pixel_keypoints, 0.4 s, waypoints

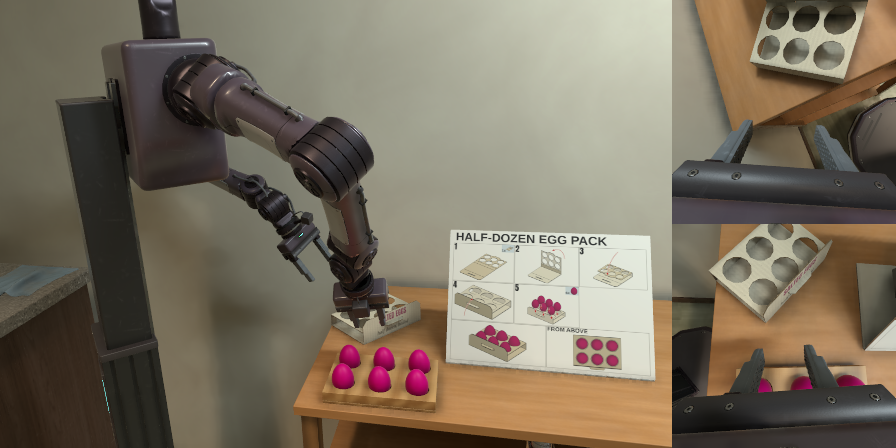R 74 214 1204, 22 68 70, 97 -12 -19, 47. L -45 117 1471, 57 78 25, -58 60 -55, 74. Base. Camera 677, -5 -95 -31

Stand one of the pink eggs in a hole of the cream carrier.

R508593493508646491537649478 L456510502471579502492545502 B500500500
